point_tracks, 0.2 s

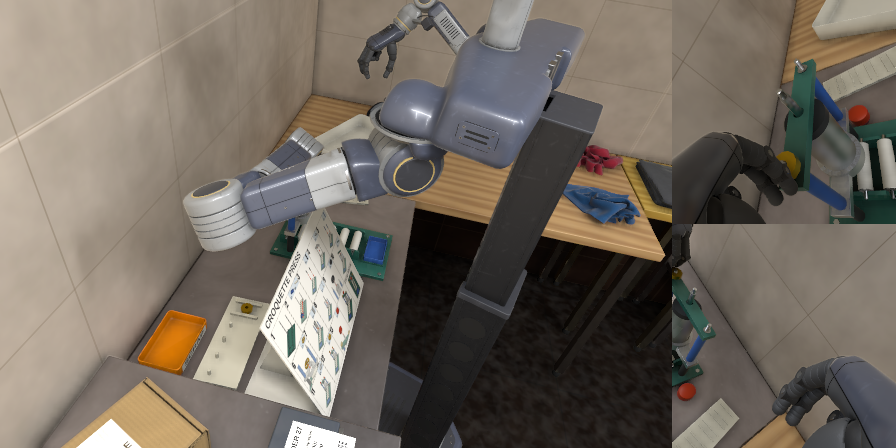R 120 -444 1359, -11 77 63, -97 7 -25, 42, tips 15 18 125, 24 76 125, 7 75 125, -10 41 66, -22 39 59. L -108 -71 1173, -10 77 63, 28 63 -72, 38, tips 15 -19 125, 24 -72 125, 7 -71 125, -10 -40 66, -21 -39 59. Base. Camera 1744, 10 -77 -63
0: (382.6, 30.5, 1.283)
1: (385.6, 72.7, 1.367)
2: (365.6, 72.4, 1.351)
3: (0.015, 0.018, 0.125)
4: (0.024, 0.076, 0.125)
5: (0.007, 0.075, 0.125)
6: (-0.010, 0.041, 0.066)
7: (-0.022, 0.039, 0.059)
10: (294.8, 154.6, 1.097)
11: (295.1, 202.0, 1.152)
12: (290.1, 188.6, 1.194)
13: (0.015, -0.019, 0.125)
14: (0.024, -0.072, 0.125)
15: (0.007, -0.071, 0.125)
16: (-0.010, -0.040, 0.066)
17: (-0.021, -0.039, 0.059)
base: (0.000, 0.000, 0.000)

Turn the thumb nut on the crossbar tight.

0: (381.7, 30.5, 1.284)
1: (384.9, 72.6, 1.367)
2: (364.8, 72.4, 1.352)
4: (0.024, 0.076, 0.126)
6: (-0.010, 0.040, 0.065)
7: (-0.021, 0.039, 0.059)
10: (287.4, 151.6, 1.108)
11: (288.1, 199.0, 1.162)
12: (283.2, 185.5, 1.205)
14: (0.024, -0.075, 0.126)
15: (0.006, -0.074, 0.125)
16: (-0.010, -0.040, 0.065)
17: (-0.021, -0.040, 0.059)
